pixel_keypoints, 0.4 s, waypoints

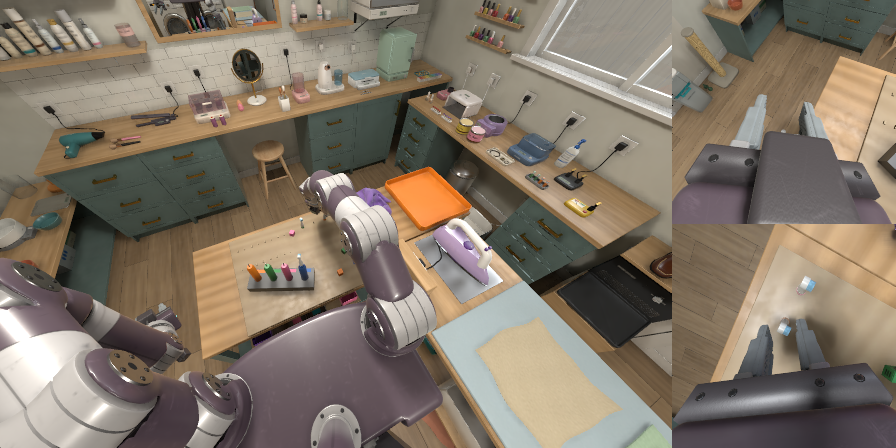R -58 -57 1015, 15 32 94, 88 38 -27, 32. L -509 254 620, -68 -4 73, 67 -45 59, 44. Base. Camera 869, 0 -59 -81

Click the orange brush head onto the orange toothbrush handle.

R481476543482487538491493540 L320661500 B500500500
